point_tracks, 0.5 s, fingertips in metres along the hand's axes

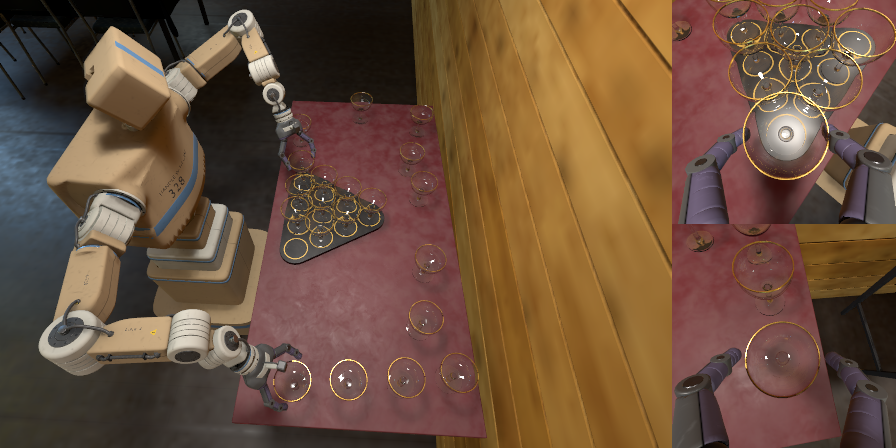R -110 376 821, 51 57 64, -23 81 -54, 99, tips 0 -58 146, 0 57 147. L -122 -224 1197, 32 82 48, -80 50 -33, 82, tips 0 52 146, 0 -47 147. Base. Camera 1009, 0 -55 -84
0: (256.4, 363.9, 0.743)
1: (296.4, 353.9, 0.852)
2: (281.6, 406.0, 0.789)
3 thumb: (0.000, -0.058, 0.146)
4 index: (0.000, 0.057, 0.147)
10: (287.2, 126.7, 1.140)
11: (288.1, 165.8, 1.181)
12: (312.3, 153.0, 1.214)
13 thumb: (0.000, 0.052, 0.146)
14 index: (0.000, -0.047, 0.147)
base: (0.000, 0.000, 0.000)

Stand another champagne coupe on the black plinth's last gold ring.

0: (257.9, 366.3, 0.757)
1: (296.3, 358.6, 0.863)
2: (283.6, 403.9, 0.807)
3 thumb: (0.000, -0.053, 0.146)
4 index: (0.000, 0.048, 0.147)
10: (288.0, 130.7, 1.156)
11: (290.7, 168.2, 1.198)
12: (311.1, 157.3, 1.227)
13 thumb: (0.000, 0.037, 0.145)
14 index: (0.000, -0.027, 0.145)
base: (0.000, 0.000, 0.001)
